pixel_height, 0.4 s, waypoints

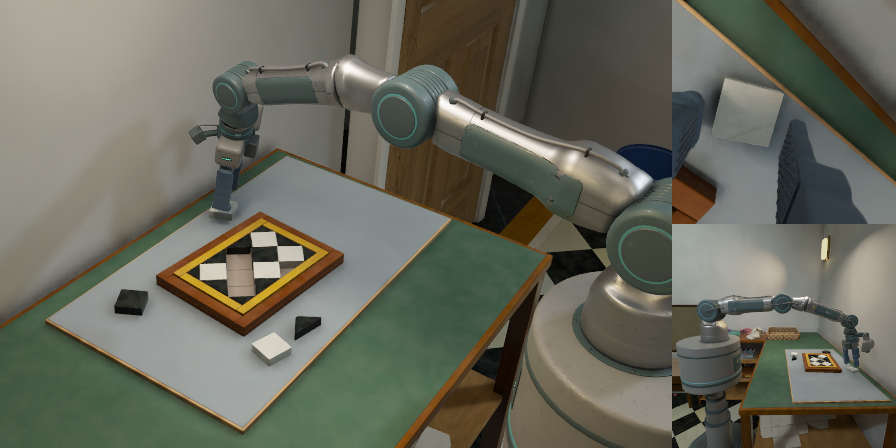R -155 906 1444, -11 97 21, 15 -20 97, 54. Base. Camera 972, 4 56 83, 100 -6 0

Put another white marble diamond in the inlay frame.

R229197034500500500500
